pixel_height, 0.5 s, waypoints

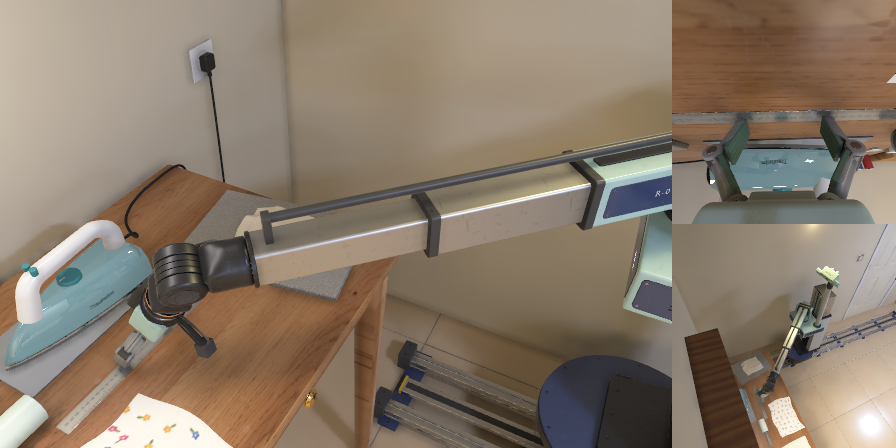R -323 769 646, -46 86 21, -44 -1 -90, 89. Base. Camera 778, 0 63 78, 100 0 0

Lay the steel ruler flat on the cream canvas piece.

R187333000499527500499 B500500500
